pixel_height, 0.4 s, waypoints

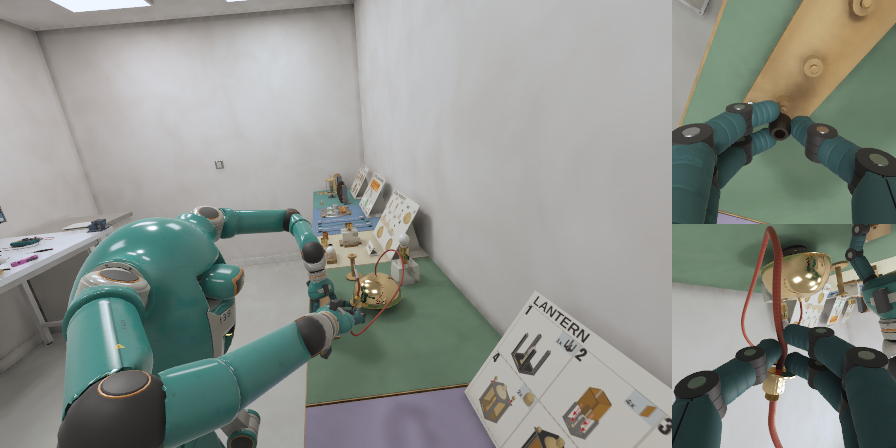R -3 442 664, 36 36 86, -90 -12 43, 1, tips 0 -10 147, 12 8 148, -12 7 147. L -81 594 838, 12 98 -17, 84 0 55, 8, tips 0 13 145, 12 -11 147, -12 -13 147. Base. Camera 643, -3 30 95, 100 10 0

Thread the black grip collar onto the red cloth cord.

R351309201500500499499t500507497i500493497m500494498 L328300131500499500492t500495498i500503499m500504498 B500500500
